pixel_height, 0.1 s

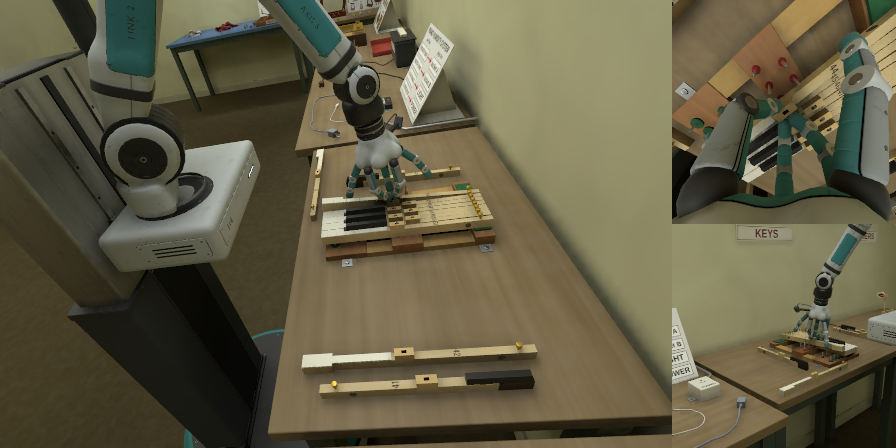R 46 455 673, 18 98 0, -2 0 -100, 14, tips 0 -17 146, 90 -29 145, 8 12 146, -7 12 146, -96 -31 142. Base. Camera 537, -11 61 78, 98 17 0

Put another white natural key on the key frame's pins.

R389184095500500501514t500495499i513496492m504505501r494506500l490497493 B500500500
